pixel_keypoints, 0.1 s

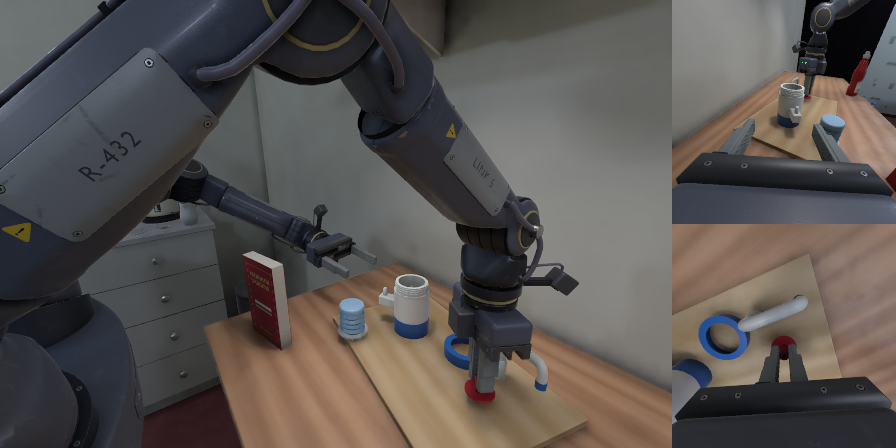R 201 212 429, 6 96 29, 5 28 -96, 12. L 51 93 699, 69 32 -65, -72 23 -65, 82. Base. Camera 387, -5 -96 -29

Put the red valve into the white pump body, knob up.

R641558515631665508640684519 L486531500505571500536550500 B500500500
